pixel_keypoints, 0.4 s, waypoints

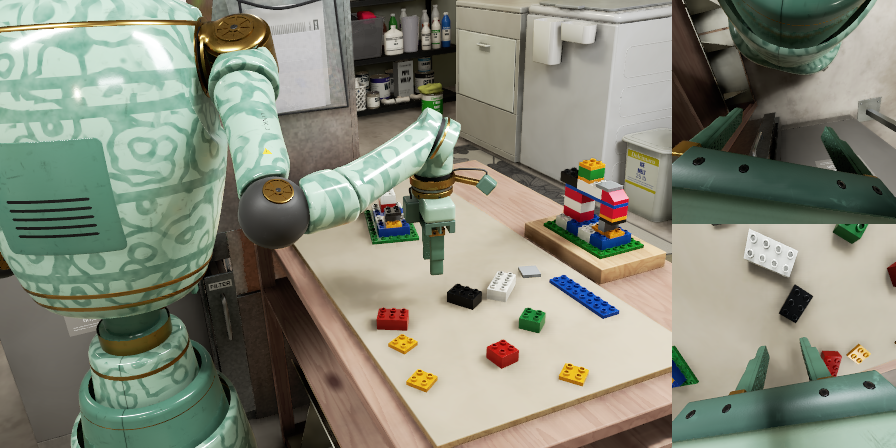R 160 59 1027, 7 90 43, 8 42 -90, 44. L -369 140 1360, 7 91 41, -99 4 10, 110. Base. Camera 1321, -8 -91 -41

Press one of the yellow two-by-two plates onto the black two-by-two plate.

R577493433584582435571613437 L321521500303595500360593500 B500500500
